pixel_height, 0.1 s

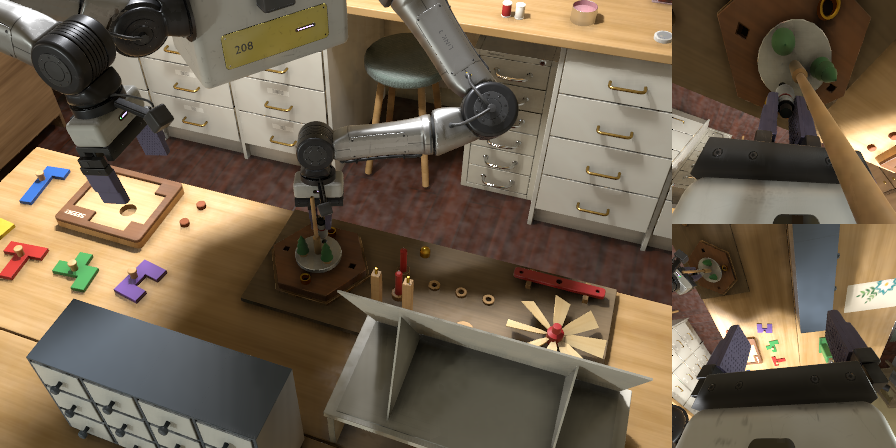R -304 624 722, 19 98 -10, -34 -3 -94, 94. L -86 1041 1026, 0 99 -17, -100 0 3, 17. Base. Camera 1149, -4 72 70, 100 5 0

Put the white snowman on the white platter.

R134169525 L321220106500500500497
